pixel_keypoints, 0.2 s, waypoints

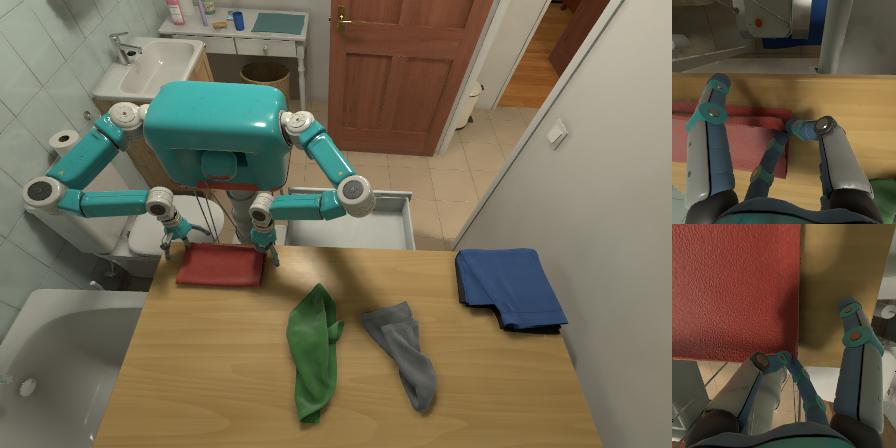R -516 74 1137, 6 66 75, -68 -52 52, 0, tips 0 2 121, 75 0 122, 0 11 122, -75 0 122. L -252 91 1138, -15 65 74, 71 -45 54, 0, tips 0 11 120, 75 0 122, 0 1 123, -75 0 122. Base. Camera 1881, 4 -57 -82

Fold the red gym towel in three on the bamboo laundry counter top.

R338495508355533502351527507t500517487i500500500m500471478r499500499 L429502509430534506426538505t500485490i500500500m500528474r499500500 B500500500
